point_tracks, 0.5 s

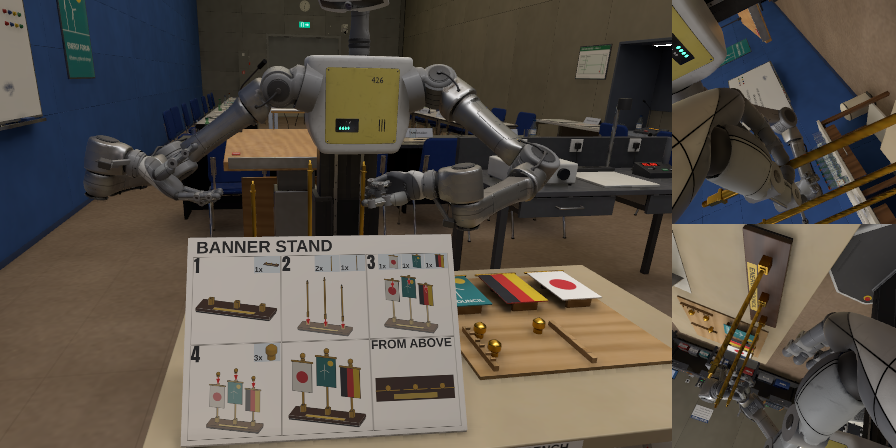R -302 -117 1056, 94 -28 -18, 33 84 44, 104, tips 9 -10 133, 25 112 135, 7 113 135, -11 113 131. L 60 -51 1066, -94 29 -19, 28 32 -91, 0, tips 18 -43 122, 19 -61 123, 7 -48 68, -11 -46 61. Base. Camera 509, 2 -95 -31
0: (156.7, 186.8, 1.077)
1: (190.2, 147.0, 1.029)
2: (214.6, 195.0, 1.083)
3: (0.009, -0.010, 0.133)
4: (0.025, 0.112, 0.135)
5: (0.007, 0.113, 0.135)
6: (-0.011, 0.113, 0.131)
10: (408.1, 186.7, 1.089)
11: (362.3, 202.1, 1.057)
12: (359.4, 199.7, 1.075)
13: (0.018, -0.043, 0.122)
14: (0.019, -0.061, 0.123)
15: (0.007, -0.048, 0.068)
16: (-0.011, -0.046, 0.061)
base: (0.000, 0.000, 0.000)

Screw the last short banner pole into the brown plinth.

0: (156.8, 186.8, 1.077)
1: (190.2, 146.9, 1.029)
2: (214.7, 195.0, 1.083)
10: (407.9, 189.2, 1.091)
11: (362.2, 204.6, 1.059)
12: (359.3, 202.2, 1.077)
13: (0.018, -0.067, 0.109)
14: (0.024, -0.040, 0.110)
16: (-0.011, -0.046, 0.060)
